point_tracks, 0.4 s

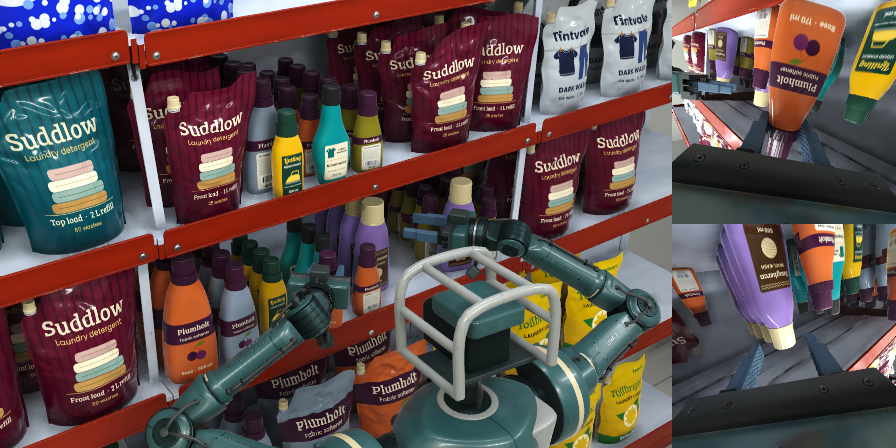R 164 3 1898, -94 -12 33, -35 44 -83, 61. L -17 90 1740, 14 -34 93, -99 -7 13, 40. Base. Camera 2121, 0 -88 -47
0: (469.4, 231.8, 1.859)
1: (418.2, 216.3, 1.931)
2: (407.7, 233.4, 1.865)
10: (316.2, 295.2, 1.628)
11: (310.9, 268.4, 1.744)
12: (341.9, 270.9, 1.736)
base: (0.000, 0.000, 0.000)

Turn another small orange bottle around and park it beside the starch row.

0: (447.3, 226.3, 1.904)
1: (420.6, 203.0, 2.010)
2: (394.1, 213.6, 1.964)
10: (319.4, 297.2, 1.660)
11: (288.2, 275.3, 1.760)
12: (313.1, 271.0, 1.774)
